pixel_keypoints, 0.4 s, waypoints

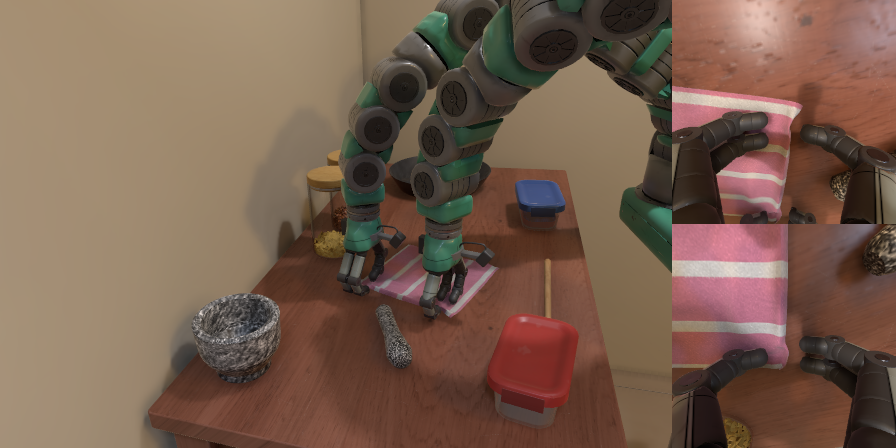R 59 119 985, 6 91 41, -56 37 -74, 30, tips 0 -24 129, 12 22 131, -12 23 131. L 185 147 904, 6 91 41, -56 37 -74, 30, tips 0 24 129, 12 -23 131, -12 -23 131. Camera 520, -6 -91 -41

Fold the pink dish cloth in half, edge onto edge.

R528492496538568498523588494t500500500i500500500m500499500 L606518495599621493611598498t500500500i500500500m500500500
